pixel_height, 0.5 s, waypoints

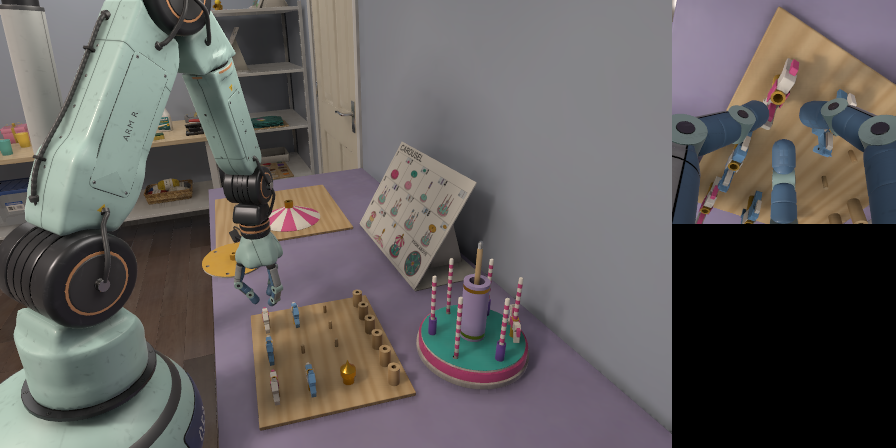R -180 521 772, 0 100 0, 97 0 23, 26, tips 0 -21 147, 18 11 147, -18 10 147. Base. Camera 616, -2 42 91, 100 5 0

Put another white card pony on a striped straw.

R267311053500501500499t500500500i500500500m500500500 B500500500
